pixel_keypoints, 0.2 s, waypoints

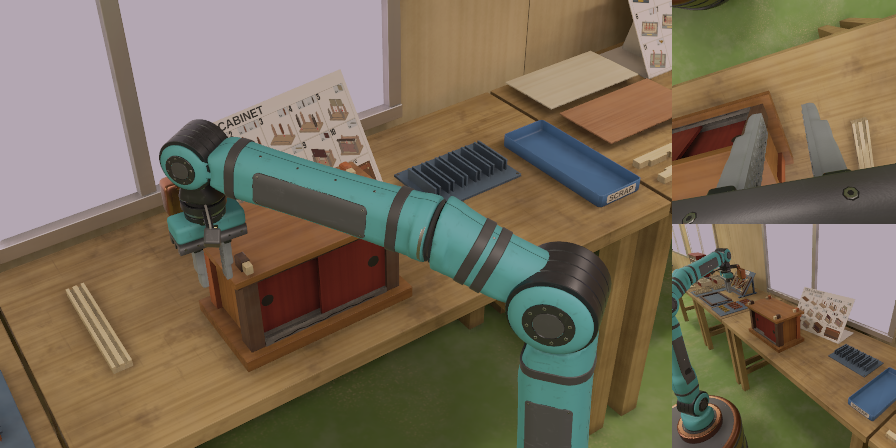R -193 80 1459, 5 81 59, -88 31 -35, 30. Base. Camera 2042, -5 -80 -59

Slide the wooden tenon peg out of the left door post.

R387464546410544544383559544 B500500500
